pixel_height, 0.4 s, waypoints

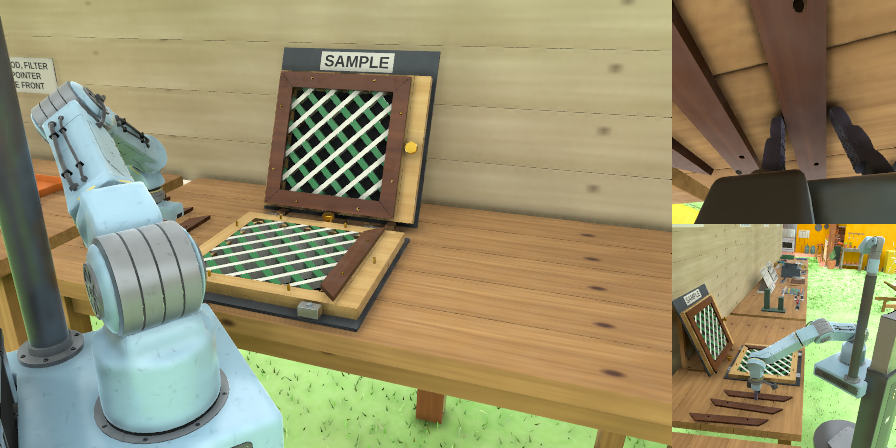R -433 508 1191, 0 100 0, 94 0 -34, 46. Base. Camera 524, 0 37 93, 100 0 0

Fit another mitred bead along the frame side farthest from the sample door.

R154235016500499500484 B500500500
